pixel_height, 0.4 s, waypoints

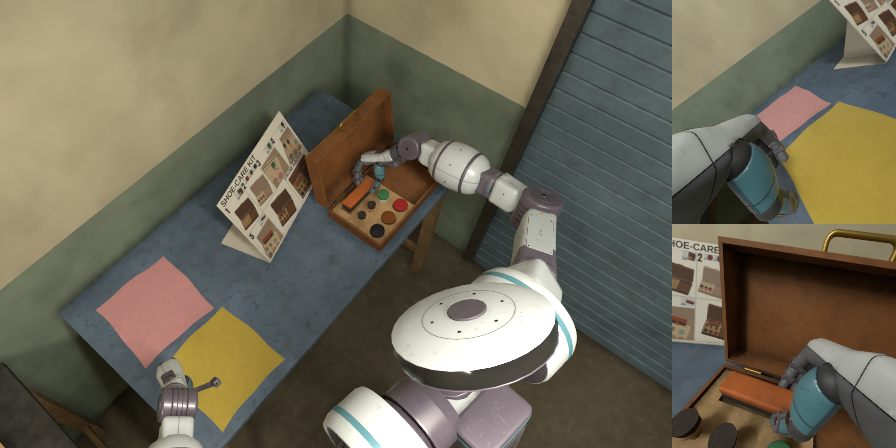R 100 1537 1099, -22 92 -31, -76 4 65, 36, tips 21 28 153, 29 84 155, 6 85 154. L -433 1506 389, 0 100 1, 63 1 -78, 50, tips 21 -23 153, 30 -93 155, 5 -93 155. Base. Camera 1608, 0 85 52, 100 0 0

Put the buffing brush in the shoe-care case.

R365185061500500500486t500519496i501487497m500494498 L183384101500500500501t500500500i500500500m500500500 B500500500
